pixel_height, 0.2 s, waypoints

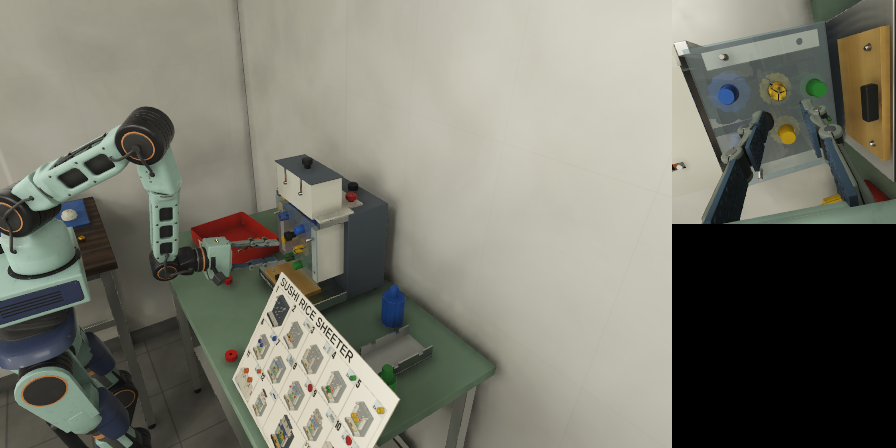R -184 654 1041, 86 18 48, -13 98 -15, 42. Base. Camera 841, 0 48 88, 100 0 0

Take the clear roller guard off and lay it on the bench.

R272243202512496490500 B500500500
